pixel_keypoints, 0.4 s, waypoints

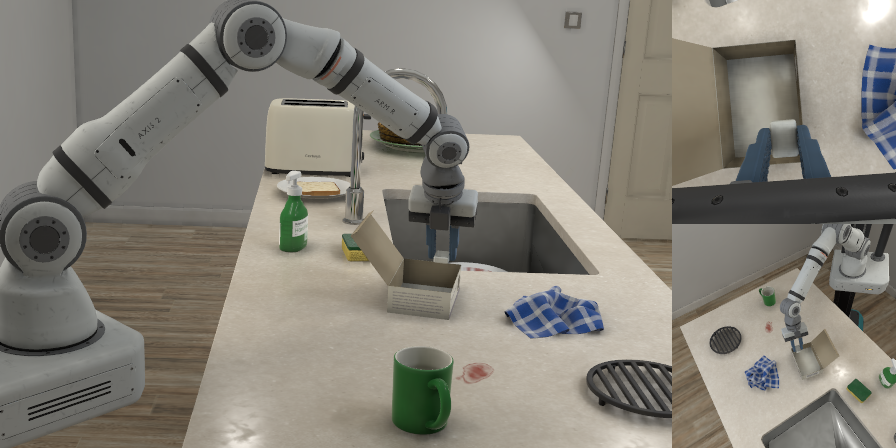R 186 48 1670, 5 81 58, 97 9 -22, 25. Camera 621, 4 -96 -28

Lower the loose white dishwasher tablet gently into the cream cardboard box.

R591459521579540520601543522
